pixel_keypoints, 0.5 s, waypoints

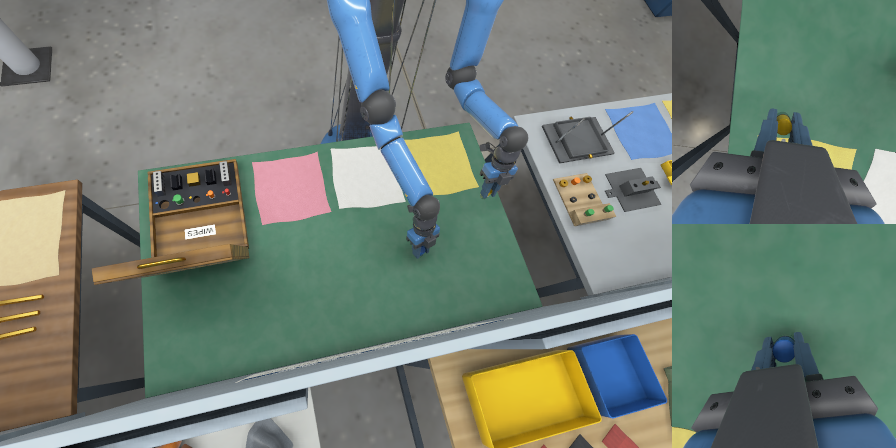R 290 92 1189, 12 62 77, -87 43 -22, 29. L 526 -109 1203, 0 63 77, -98 17 -13, 21. Base. Camera 1166, 7 -34 -94

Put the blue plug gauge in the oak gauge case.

R585491453585524454579528459 L663412500648452501653451499 B500500500
